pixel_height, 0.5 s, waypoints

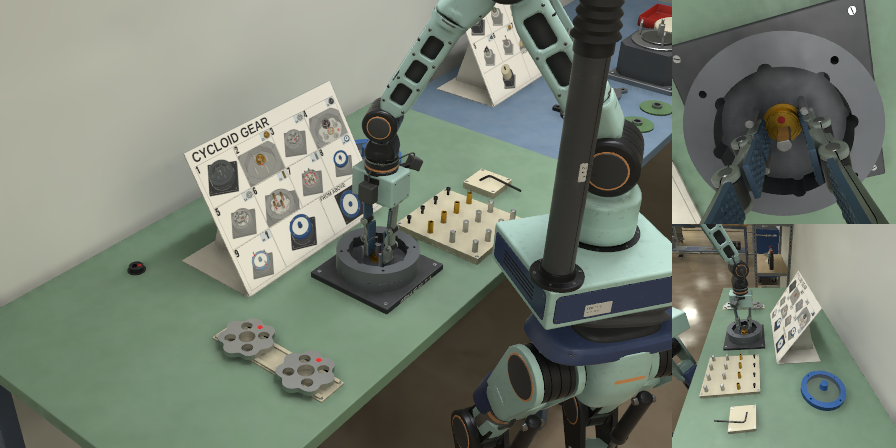R 82 1020 1471, 0 100 0, 78 0 -63, 31. Base. Camera 1064, 0 55 84, 100 0 0

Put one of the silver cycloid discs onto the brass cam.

R378245049500500500516
